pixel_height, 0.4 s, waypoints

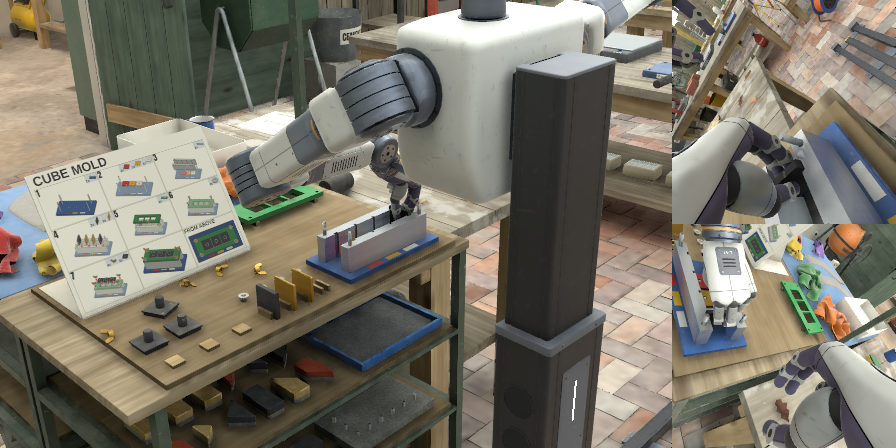R 276 660 1899, 0 100 0, -99 0 11, 36, tips 15 21 124, 24 72 125, 6 73 125, -10 40 66, -21 39 60. L 112 777 1774, -17 97 18, -73 0 -68, 6, tips 15 -38 125, 24 -58 125, 7 -58 125, -10 -42 56, -22 -41 51. Base. Camera 861, -2 41 91, 100 4 0

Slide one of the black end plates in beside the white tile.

R466141202500500500499t500499500i500500500m500500500r500500500l500500500 L399215075500500500494t501489497i499506498m500504498r500501501l501501501 B500501500
